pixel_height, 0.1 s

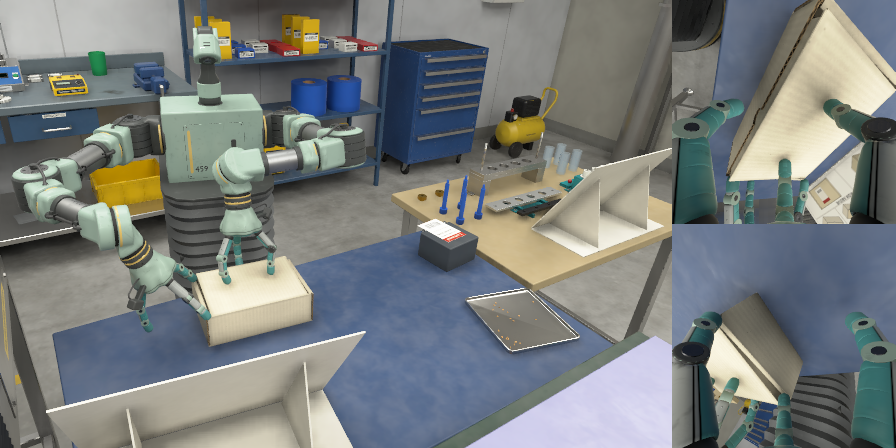R -303 694 898, 40 90 19, -77 21 61, 142, tips 0 -82 147, 71 40 146, -70 41 147. L -181 671 1010, 10 97 -23, 99 -13 -8, 101, tips 0 58 147, 50 -29 147, -52 -28 147. Base. Camera 764, 2 47 88, 100 -4 0

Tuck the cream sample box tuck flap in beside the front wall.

R180309058498499504489t500518505i500500500m534484506 L244270088499500499499t500499500i500500500m502498500 B500500500
